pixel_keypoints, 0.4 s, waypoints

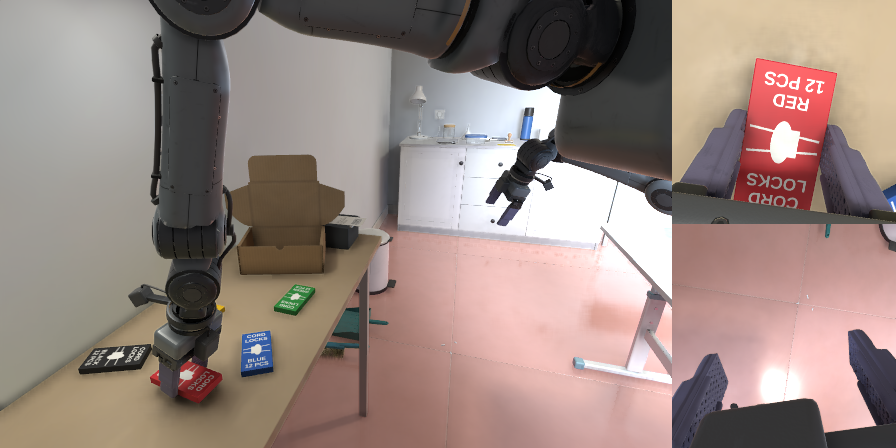R 506 -41 1143, -21 72 66, -3 -68 74, 94. L -253 251 611, -26 85 46, 42 -33 84, 55. Base. Camera 478, -2 -94 -35

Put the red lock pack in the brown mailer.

R679433500 L391547699394604673373634695 B500500500
